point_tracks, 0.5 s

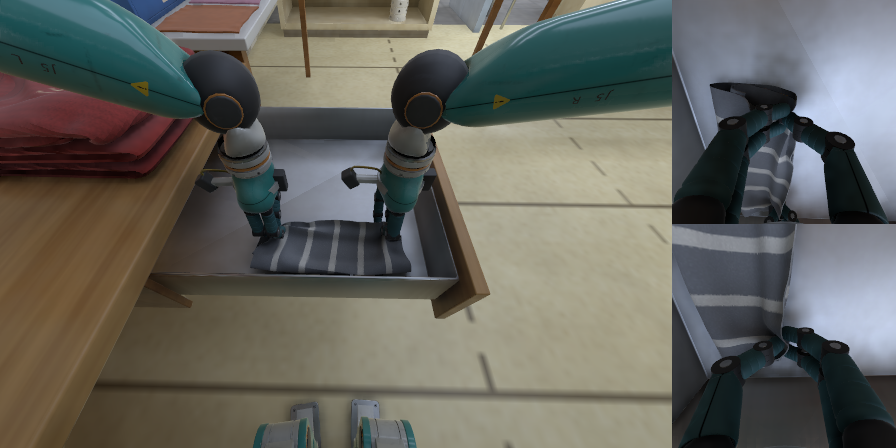R 90 2 419, -1 56 83, 0 -83 56, 0, tips 0 -8 144, 12 4 146, -12 4 146. L -113 3 420, 0 56 83, 2 -83 56, 0, tips 0 7 144, 12 -2 144, -12 -5 146. Base. Head 0 56. Camera 1032, 0 -56 -83
0: (399.5, 177.2, 0.320)
1: (384.4, 228.9, 0.414)
2: (383.0, 219.9, 0.425)
3: (0.000, -0.008, 0.144)
4: (0.012, 0.004, 0.146)
5: (-0.012, 0.004, 0.146)
10: (255.1, 177.7, 0.321)
11: (275.0, 220.5, 0.425)
12: (273.2, 229.4, 0.414)
13: (0.000, 0.007, 0.144)
14: (0.012, -0.002, 0.144)
15: (-0.012, -0.005, 0.146)
base: (0.000, 0.000, 0.000)
head: (0.000, 0.979)

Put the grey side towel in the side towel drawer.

0: (399.3, 177.2, 0.321)
1: (384.2, 228.7, 0.415)
2: (382.9, 219.7, 0.426)
3: (0.000, 0.015, 0.131)
4: (0.012, -0.016, 0.135)
5: (-0.012, -0.016, 0.135)
10: (254.5, 177.1, 0.321)
11: (274.6, 219.9, 0.426)
12: (272.8, 228.9, 0.414)
13: (0.000, -0.017, 0.130)
14: (0.012, 0.013, 0.136)
15: (-0.012, 0.015, 0.135)
head: (0.000, 0.976)
